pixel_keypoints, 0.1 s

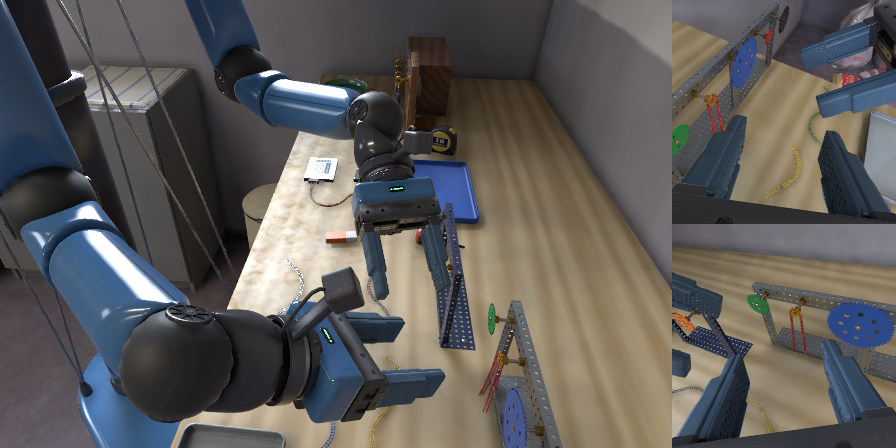R 70 128 452, 81 14 57, 42 54 -73, 60. L 85 67 524, 15 91 -39, -98 11 -14, 60. Base. Camera 566, -1 -80 -60

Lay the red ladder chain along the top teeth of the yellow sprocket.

R465697500548650500592741500 L553446500540592500607579500 B500500500
